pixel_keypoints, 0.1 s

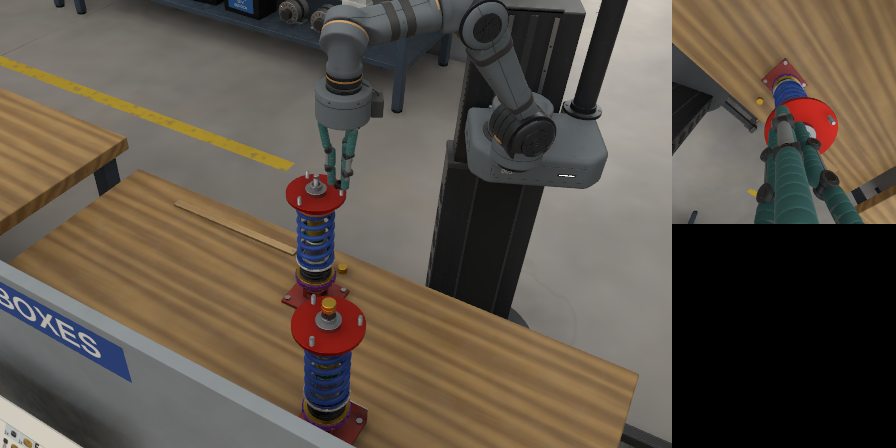R 9 -88 1310, -2 76 65, -48 56 -68, 18. Base. Camera 1159, 2 -76 -65

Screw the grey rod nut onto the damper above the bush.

R489336499491410498485423500 B500500500
